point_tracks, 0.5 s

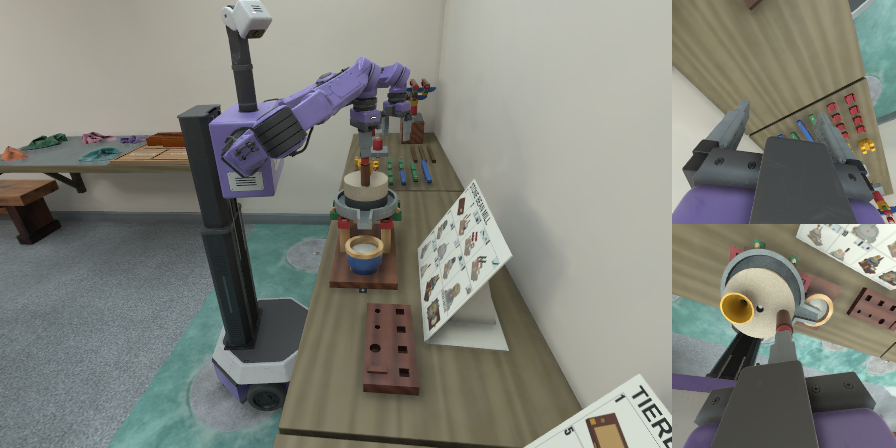R 85 -209 1029, 5 88 47, 40 42 -82, 0. L 227 -339 1344, 4 88 47, -66 -33 68, 94. Base. Camera 1434, -4 -88 -47
0: (363.6, 109.0, 0.972)
1: (362.7, 150.7, 1.037)
2: (365.9, 152.4, 1.021)
10: (395.7, 101.3, 1.287)
11: (383.3, 131.8, 1.382)
12: (406.4, 136.6, 1.305)
base: (0.000, 0.000, 0.000)

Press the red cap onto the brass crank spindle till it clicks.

0: (365.1, 116.1, 0.980)
1: (363.7, 157.0, 1.045)
2: (366.9, 158.8, 1.028)
10: (396.1, 101.6, 1.287)
11: (383.6, 132.1, 1.382)
12: (406.8, 136.9, 1.305)
